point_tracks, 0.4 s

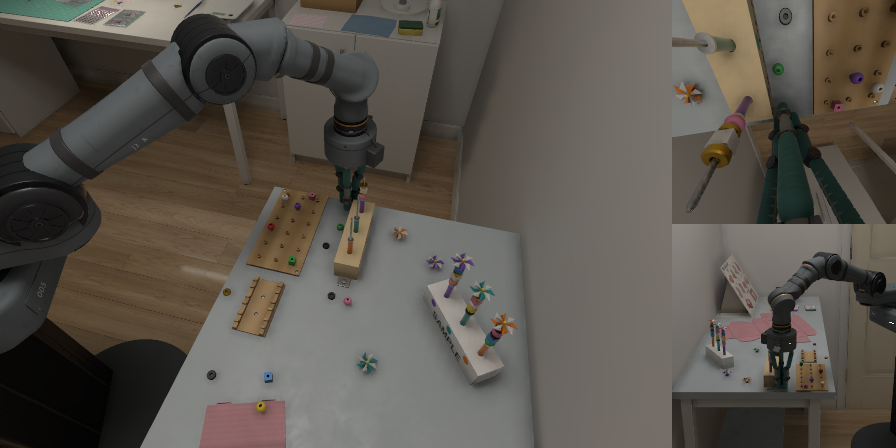R 27 -54 865, 0 65 76, -94 26 -22, 13. Base. Camera 647, 1 -64 -77
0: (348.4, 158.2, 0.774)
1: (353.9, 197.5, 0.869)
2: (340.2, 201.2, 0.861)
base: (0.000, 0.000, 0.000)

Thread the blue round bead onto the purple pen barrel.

0: (350.8, 129.8, 0.715)
1: (353.5, 176.1, 0.809)
2: (344.6, 178.3, 0.804)
